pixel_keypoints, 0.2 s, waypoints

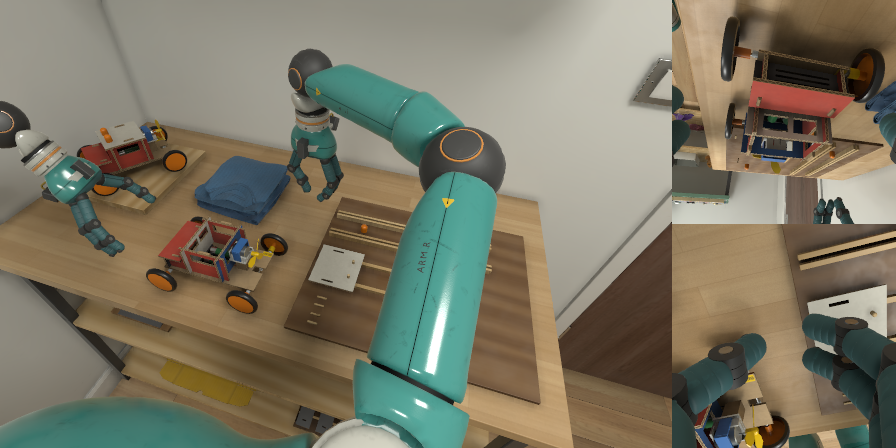R -43 -72 726, -1 72 70, 89 33 -32, 22, tips 0 -20 145, 12 19 147, -12 19 146. L -392 -7 674, 55 63 55, 9 -70 71, 120, tips 0 69 145, 12 -68 146, -12 -68 146. Base. Camera 621, 3 -71 -71

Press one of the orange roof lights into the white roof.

R520408603508469594526480591t500500500i500500500m500501500 L236428501312459498277532504t500500500i500500500m500500500 B500500500
